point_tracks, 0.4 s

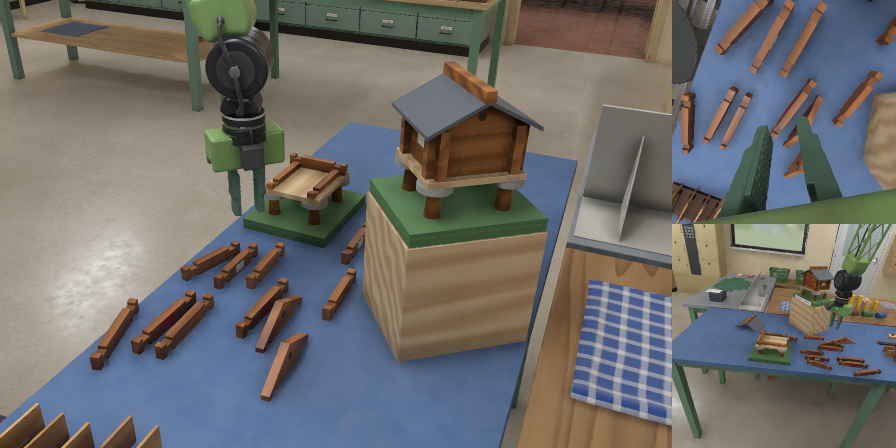R -139 -19 1065, -2 87 49, 92 -18 36, 26. Base. Camera 676, 2 -87 -49
0: (243.9, 140.9, 1.007)
1: (233.4, 213.8, 1.057)
2: (261.2, 208.8, 1.074)
base: (0.000, 0.000, 0.000)

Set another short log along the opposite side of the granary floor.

0: (252.2, 157.5, 1.057)
1: (241.0, 224.3, 1.113)
2: (268.9, 223.3, 1.118)
